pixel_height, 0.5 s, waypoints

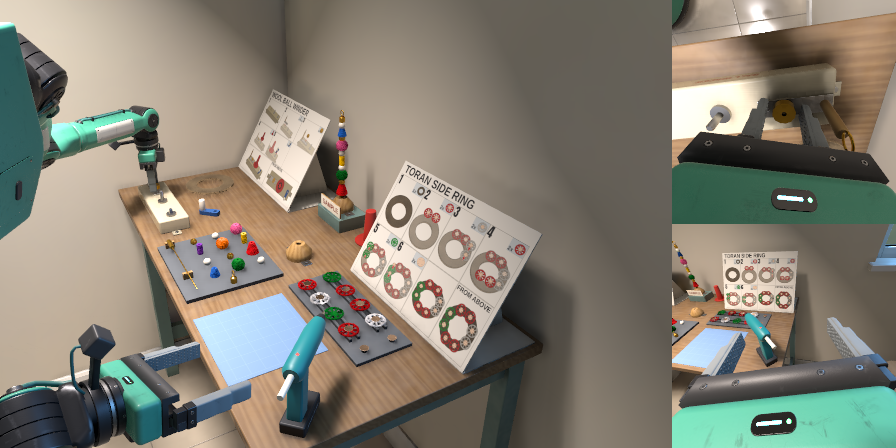R -151 477 528, 74 19 64, 67 -12 -73, 110. L -561 681 1579, 0 100 1, -20 -1 98, 42. Base. Camera 742, 0 46 89, 100 0 0

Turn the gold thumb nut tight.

R213370265500500500500 L153184061500373499500 B500500500
